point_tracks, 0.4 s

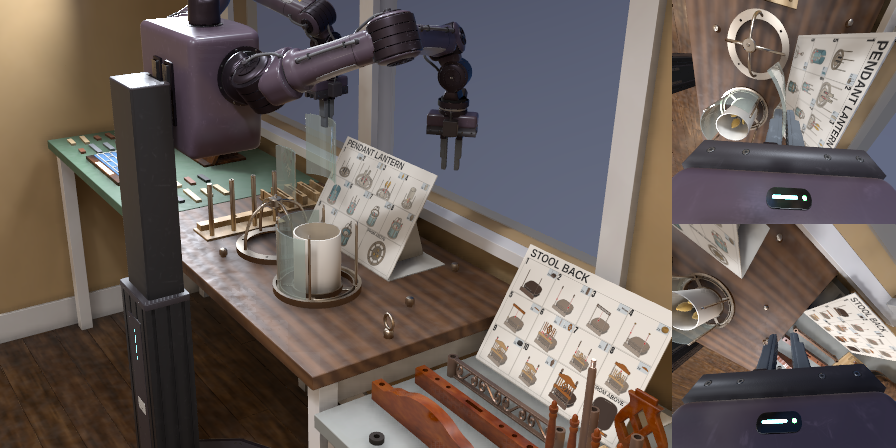R 263 -138 1969, 0 92 38, 97 9 -23, 18. L -25 -272 2284, 0 92 38, 77 -25 59, 5. Base. Camera 990, 0 -92 -38
0: (452.0, 112.1, 1.923)
1: (441.1, 162.3, 1.973)
2: (457.6, 163.6, 1.965)
10: (325.6, 76.5, 2.238)
11: (329.3, 120.2, 2.291)
12: (322.1, 121.8, 2.277)
base: (0.000, 0.000, 0.000)

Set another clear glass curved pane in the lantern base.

0: (452.1, 112.3, 1.922)
1: (441.2, 162.5, 1.972)
2: (457.7, 163.8, 1.964)
10: (337.4, 84.0, 2.146)
11: (340.4, 129.5, 2.198)
12: (334.3, 130.9, 2.186)
